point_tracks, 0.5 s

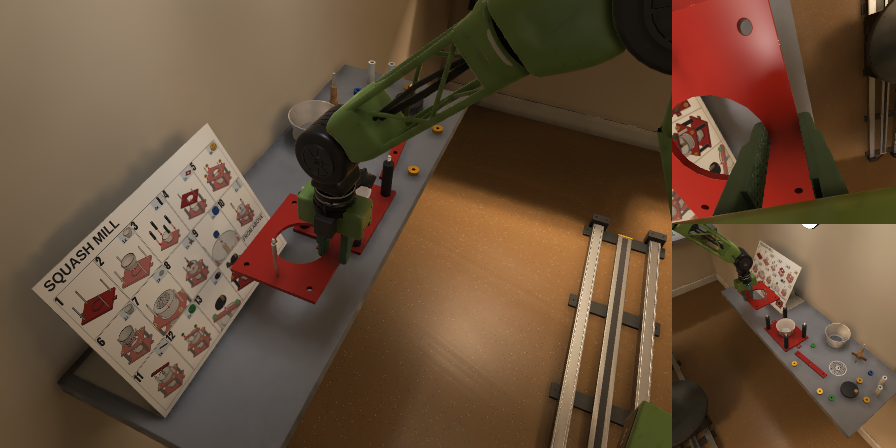R -3 57 939, -1 70 71, 90 31 -30, 30. Base. Camera 855, 1 -70 -72
0: (333.8, 205.5, 0.854)
1: (320.6, 250.9, 0.947)
2: (346.5, 260.3, 0.932)
base: (0.000, 0.000, 0.000)

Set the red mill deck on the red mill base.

0: (358.8, 148.9, 0.909)
1: (350.7, 198.9, 0.998)
2: (361.3, 202.5, 0.992)
